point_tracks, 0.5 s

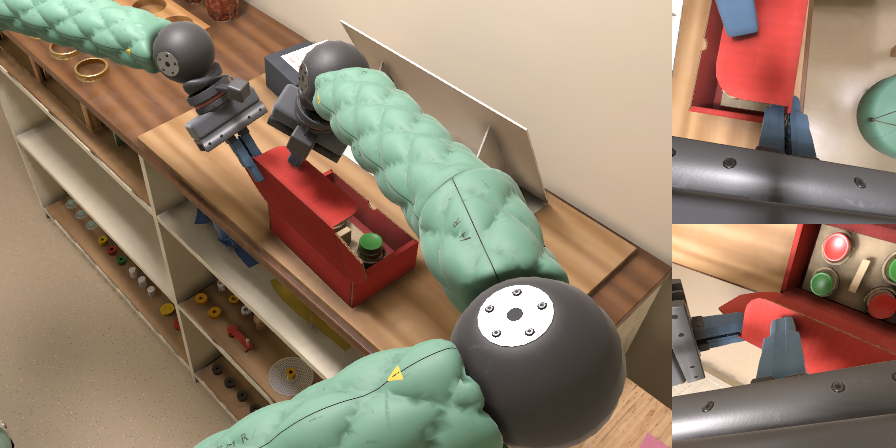R -57 -100 1086, -27 39 88, 87 49 5, 0. L -118 -81 1135, 49 80 34, -77 58 -26, 3. Base. Camera 939, 1 -69 -72
0: (316.2, 113.3, 0.980)
1: (290.3, 152.0, 1.085)
2: (302.1, 158.7, 1.086)
10: (216.4, 103.9, 1.093)
11: (252.8, 174.8, 1.132)
12: (264.5, 166.6, 1.138)
base: (0.000, 0.000, 0.000)

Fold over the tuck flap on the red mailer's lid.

0: (325.3, 123.4, 0.997)
1: (299.4, 160.4, 1.103)
2: (311.1, 167.0, 1.104)
10: (215.7, 104.3, 1.094)
11: (252.4, 175.0, 1.132)
12: (263.0, 167.7, 1.137)
